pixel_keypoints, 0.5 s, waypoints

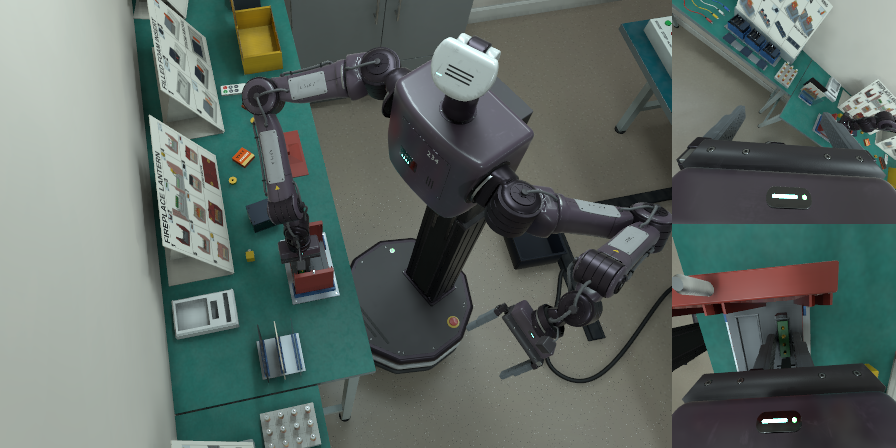R -101 127 1842, 2 59 80, -98 18 -12, 24. L 316 259 1309, -70 48 53, -57 -82 0, 110. Base. Camera 1748, 2 -45 -89

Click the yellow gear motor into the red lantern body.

R458506459471541462447547458 L701651500633647500669724500 B500500500
